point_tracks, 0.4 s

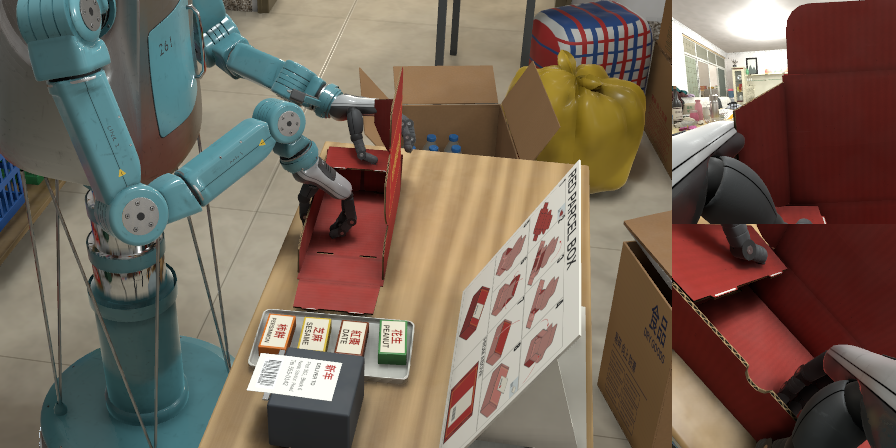R -26 2 1802, -19 81 56, 98 18 7, 31, tips 15 24 124, 21 70 125, 4 70 125. L 93 -127 1869, 39 90 -17, -91 41 6, 50, tips 16 -19 120, 21 -83 126, 4 -84 125. Base. Camera 1020, 0 -83 -55
0: (333.3, 165.9, 1.735)
1: (305.7, 221.5, 1.800)
2: (334.6, 226.8, 1.804)
3: (0.015, 0.024, 0.124)
4: (0.021, 0.070, 0.125)
5: (0.004, 0.070, 0.125)
10: (360.4, 92.6, 1.889)
11: (369.1, 159.8, 1.871)
12: (404.8, 143.8, 1.867)
13: (0.016, -0.019, 0.120)
14: (0.021, -0.083, 0.126)
15: (0.004, -0.084, 0.125)
base: (0.000, 0.000, 0.000)

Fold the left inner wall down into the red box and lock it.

0: (334.8, 172.3, 1.742)
1: (304.6, 227.0, 1.805)
2: (334.8, 233.3, 1.810)
3: (0.016, 0.030, 0.123)
4: (0.021, 0.087, 0.126)
10: (365.7, 95.5, 1.902)
11: (365.5, 164.0, 1.874)
12: (415.1, 146.1, 1.888)
13: (0.007, 0.005, 0.119)
14: (0.021, -0.088, 0.126)
15: (0.004, -0.088, 0.125)
